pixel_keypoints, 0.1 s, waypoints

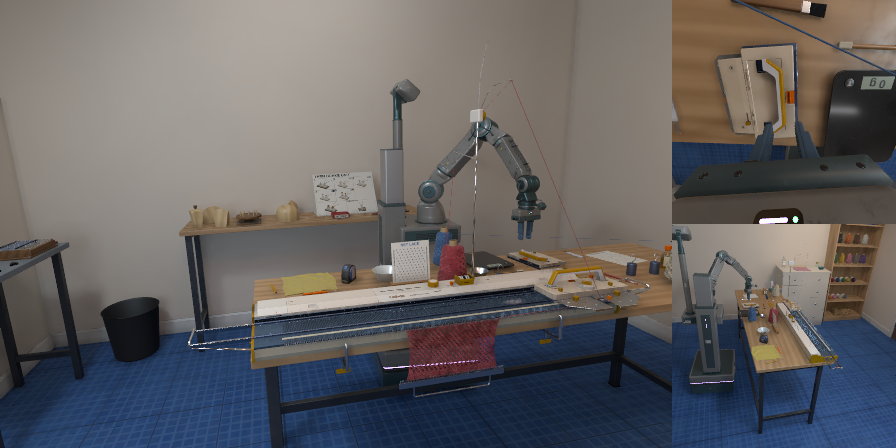R 805 53 1642, 4 98 21, -95 10 -29, 30. Base. Camera 528, -4 -98 -20

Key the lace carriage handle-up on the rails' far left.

R688478497691518497682520497 B500500500
